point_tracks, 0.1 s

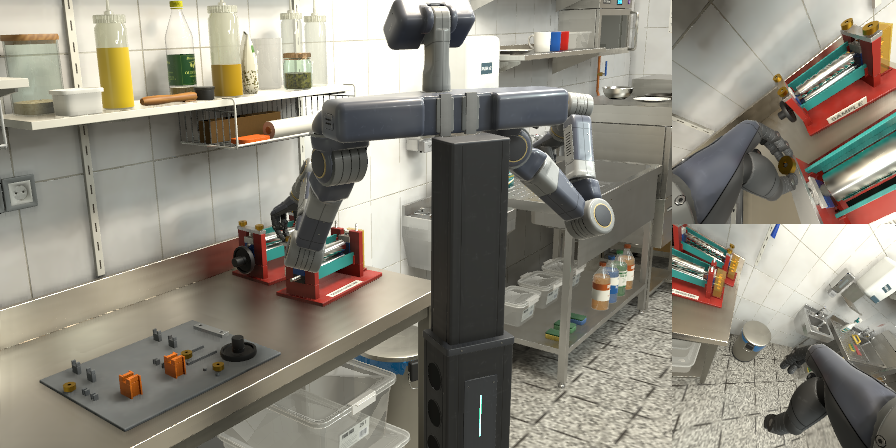R 572 -130 1989, 3 97 26, -35 -23 91, 70, tips 15 4 124, 24 89 126, 6 89 125, -10 41 65, -22 39 59. L -135 39 2099, 3 96 26, 80 13 -58, 23, tips 15 -26 125, 24 -64 126, 6 -65 126, -10 -40 66, -21 -39 59. Base. Camera 768, -3 -97 -26
0: (541.5, 133.6, 1.958)
1: (549.5, 179.2, 1.948)
2: (529.8, 173.6, 2.030)
3: (0.015, 0.004, 0.124)
4: (0.024, 0.089, 0.126)
5: (0.006, 0.089, 0.125)
6: (-0.010, 0.041, 0.065)
7: (-0.022, 0.039, 0.059)
10: (287.0, 196.5, 2.068)
11: (294.8, 237.1, 2.087)
12: (283.5, 235.1, 2.112)
13: (0.015, -0.026, 0.125)
14: (0.024, -0.064, 0.126)
15: (0.006, -0.065, 0.126)
16: (-0.010, -0.040, 0.066)
17: (-0.021, -0.039, 0.059)
base: (0.000, 0.000, 0.000)

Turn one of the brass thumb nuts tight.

0: (541.4, 133.6, 1.958)
1: (549.5, 179.2, 1.948)
2: (529.7, 173.7, 2.030)
7: (-0.021, 0.039, 0.059)
10: (287.0, 196.5, 2.068)
11: (292.5, 236.7, 2.092)
12: (285.8, 235.5, 2.107)
13: (0.016, -0.042, 0.121)
14: (0.022, -0.054, 0.123)
15: (0.006, -0.058, 0.123)
16: (-0.010, -0.040, 0.065)
17: (-0.021, -0.039, 0.058)
